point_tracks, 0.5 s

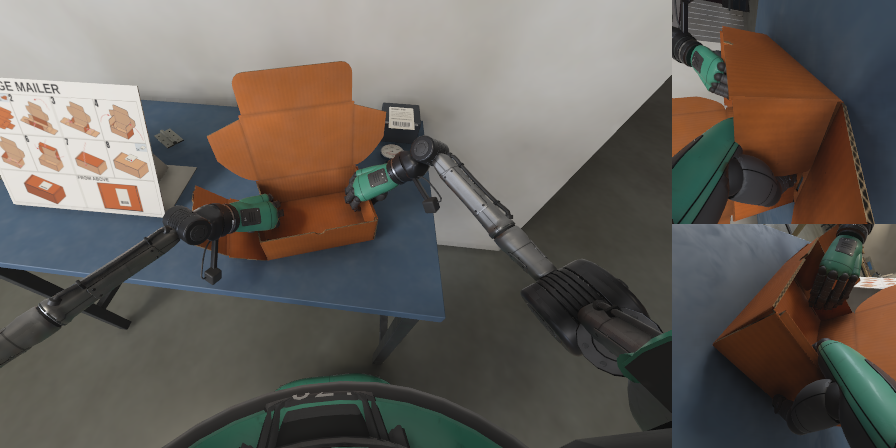R 71 -49 688, -7 31 95, -98 17 -13, 4, tips 15 42 122, 22 60 124, 5 61 124, -12 61 121, -27 62 109. L -169 -15 662, -9 -10 99, -99 11 -8, 0, tips 16 -42 123, 22 -55 125, 5 -52 125, -13 -50 120, -27 -50 109. Base. Head -5 50. Camera 550, 0 -59 -81
0: (372.0, 183.0, 0.574)
1: (367.1, 203.2, 0.690)
2: (358.2, 204.7, 0.687)
3: (0.015, 0.042, 0.122)
4: (0.022, 0.060, 0.124)
5: (0.005, 0.061, 0.124)
6: (-0.012, 0.061, 0.121)
7: (-0.027, 0.062, 0.109)
10: (257.5, 221.6, 0.543)
11: (262.9, 217.2, 0.661)
12: (271.0, 216.4, 0.663)
13: (0.016, -0.042, 0.123)
14: (0.022, -0.055, 0.125)
15: (0.005, -0.052, 0.125)
16: (-0.013, -0.050, 0.120)
17: (-0.027, -0.050, 0.109)
base: (0.000, 0.000, 0.000)
head: (-0.088, 0.874)

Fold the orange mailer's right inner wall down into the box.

0: (372.1, 183.8, 0.572)
1: (366.1, 203.0, 0.688)
2: (358.5, 204.2, 0.685)
3: (0.020, 0.068, 0.108)
4: (0.020, 0.046, 0.118)
5: (0.005, 0.054, 0.121)
6: (-0.012, 0.059, 0.120)
7: (-0.027, 0.061, 0.109)
10: (257.8, 227.3, 0.553)
11: (262.7, 220.3, 0.670)
12: (270.7, 219.4, 0.672)
13: (0.020, -0.075, 0.104)
14: (0.019, -0.035, 0.116)
15: (0.004, -0.044, 0.121)
16: (-0.012, -0.048, 0.120)
head: (-0.086, 0.874)
